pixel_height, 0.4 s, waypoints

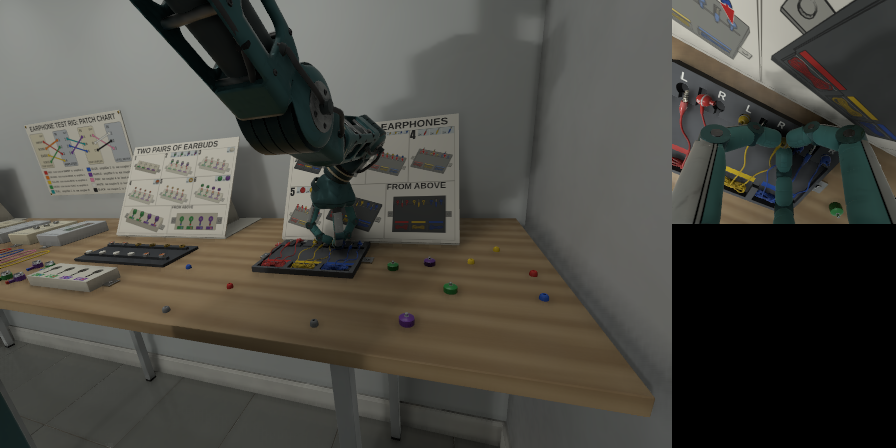R -25 244 630, -5 100 2, 94 6 -34, 9, tips 0 -13 136, 11 6 136, -11 7 136. Base. Camera 255, -3 30 95, 100 10 0

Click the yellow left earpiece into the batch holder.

R334244010500500500499i500501500m500500500 B500500500
